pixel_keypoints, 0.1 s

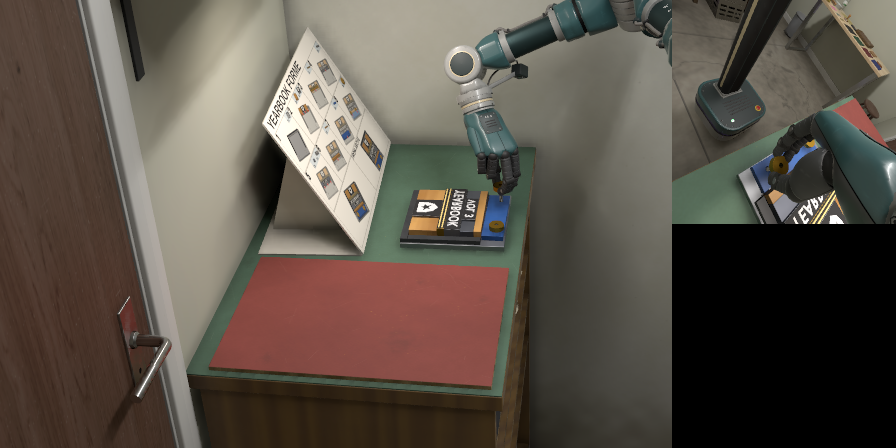R 301 -75 2042, 8 84 53, 36 47 -81, 18, tips 16 29 125, 24 61 125, 7 62 126, -10 43 56, -22 41 50. Base. Camera 1096, -9 -85 -52

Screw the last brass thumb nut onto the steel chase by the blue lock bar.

R663350500660435497666442503t501512497i499495498m500493497r500500500l500500500 B500500500
